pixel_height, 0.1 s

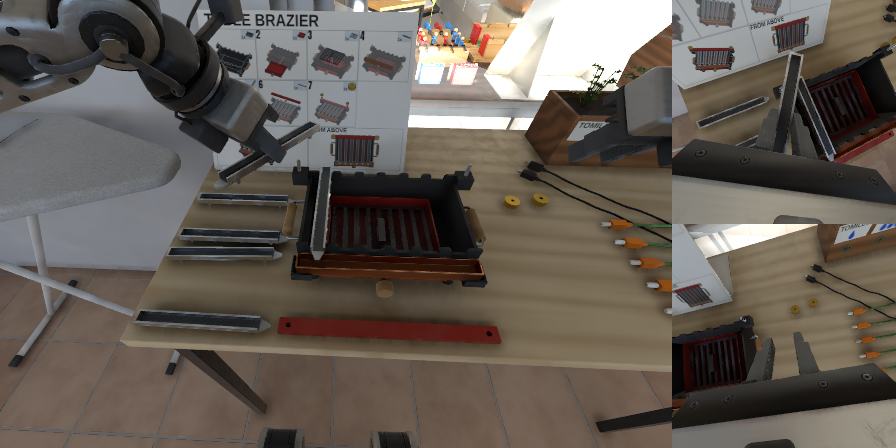R 308 199 289, 3 82 57, 100 0 -4, 28. L -92 229 337, 32 85 43, 80 0 -60, 20. Base. Head 1 49. Camera 408, 0 75 66, 100 0 0

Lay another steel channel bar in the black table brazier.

R595150209 L292154176499481501480 B500500500 E500500
